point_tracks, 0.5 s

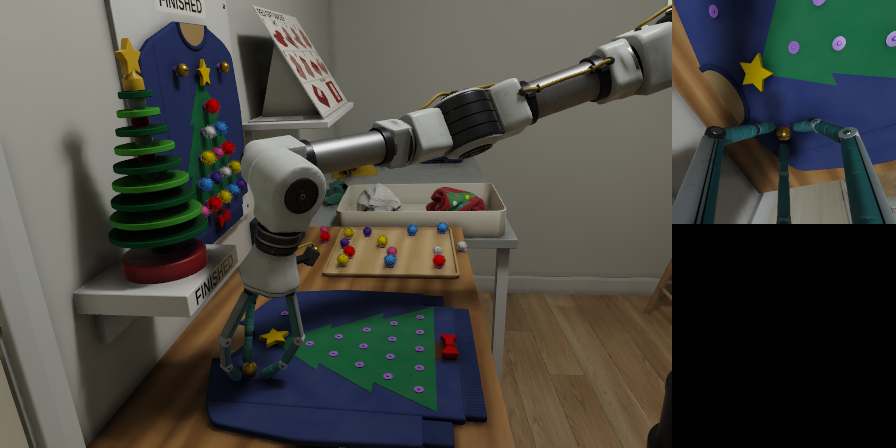R -128 213 722, -23 90 36, 33 42 -84, 32, tips 0 -23 200, 19 11 199, -20 11 199. Base. Camera 1281, -6 -94 -32
0: (263.5, 297.8, 0.678)
1: (246.1, 354.5, 0.744)
2: (252.4, 378.2, 0.700)
3: (0.000, -0.023, 0.200)
4: (0.019, 0.011, 0.199)
5: (-0.020, 0.011, 0.199)
base: (0.000, 0.000, 0.000)

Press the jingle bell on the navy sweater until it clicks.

0: (262.5, 285.3, 0.673)
1: (245.9, 346.9, 0.732)
2: (250.3, 362.9, 0.701)
3: (0.000, -0.013, 0.200)
4: (0.012, 0.007, 0.199)
5: (-0.013, 0.007, 0.199)
